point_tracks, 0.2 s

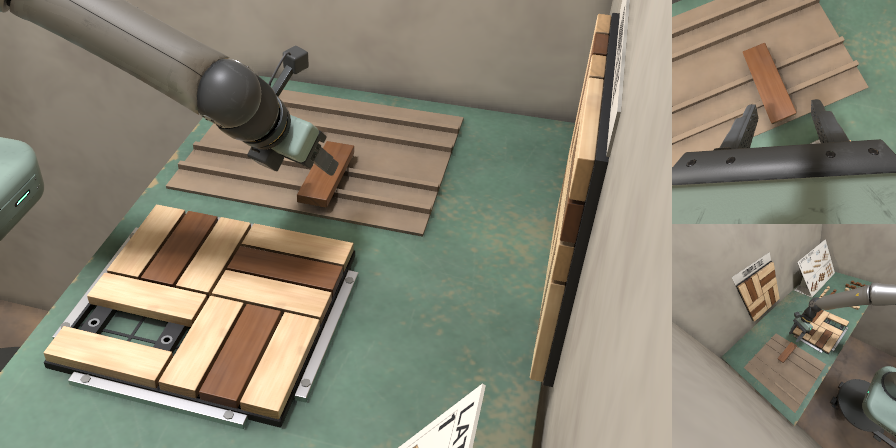R -37 -92 1145, 39 25 89, 81 37 -46, 62. Camera 765, -1 -77 -64
0: (267.7, 124.9, 1.039)
1: (284.6, 146.4, 1.164)
2: (331.8, 166.1, 1.127)

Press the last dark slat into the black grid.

0: (281.8, 120.8, 1.053)
1: (286.1, 145.2, 1.178)
2: (337.7, 160.0, 1.149)
